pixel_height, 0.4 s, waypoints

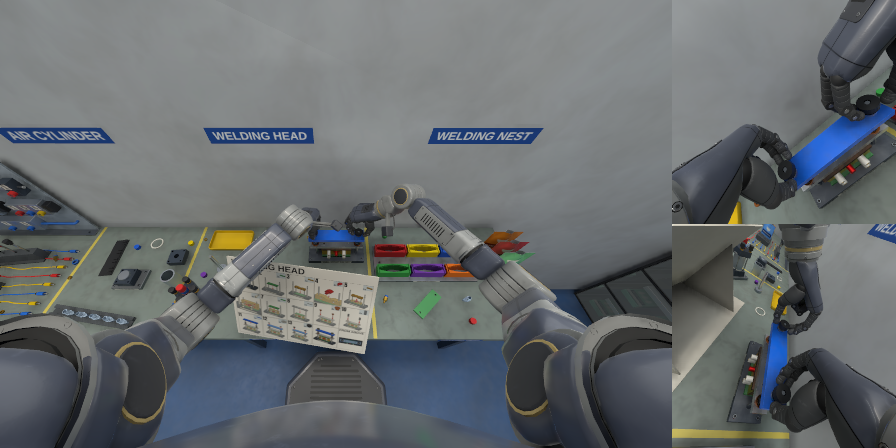R 80 648 427, 1 100 0, -94 1 34, 26, tips 16 27 124, 24 67 125, 7 69 125, -9 40 59, -21 40 54. L -76 647 429, 0 100 0, -9 0 -100, 27, tips 14 -26 124, 24 -68 126, 6 -68 125, -10 -40 58, -22 -41 53. Base. Head 0 54. Camera 821, 0 81 58, 100 0 0

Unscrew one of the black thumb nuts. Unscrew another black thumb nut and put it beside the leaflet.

R358231173500586501499t499499500i500499500m500499500r500500501l501500500 L313230174500587500499t500500500i500500500r500500501l500501501 B500500500
